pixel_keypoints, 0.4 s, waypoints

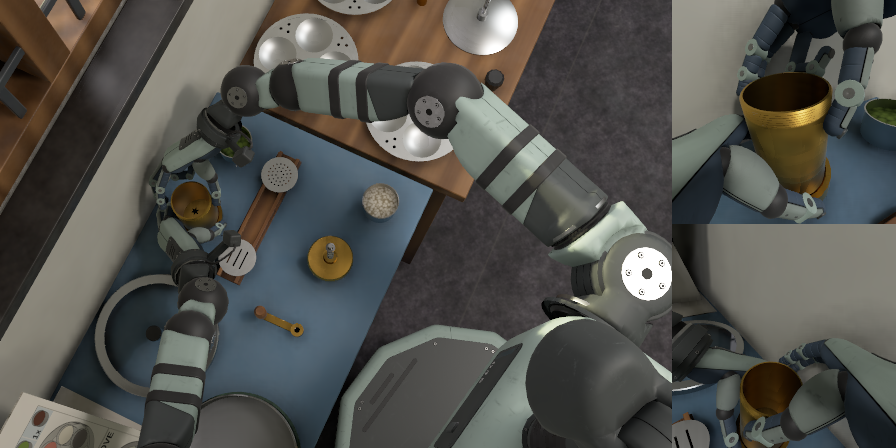R -219 -37 1222, 1 78 63, -100 2 -1, 65, tips 13 1 105, 20 80 106, 5 79 105, -9 34 56. L -218 -14 1293, 29 -41 86, 90 42 -10, 64, tips 13 0 105, 20 -76 106, 6 -77 105, -9 -36 46. Base. Camera 1272, 1 -23 -97

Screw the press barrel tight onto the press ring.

R353362500375467499335458501t500516500i499491501m500490500r500500498 L326535501382499501344472500t503460494i497519499m500520497r500500500 B500500500
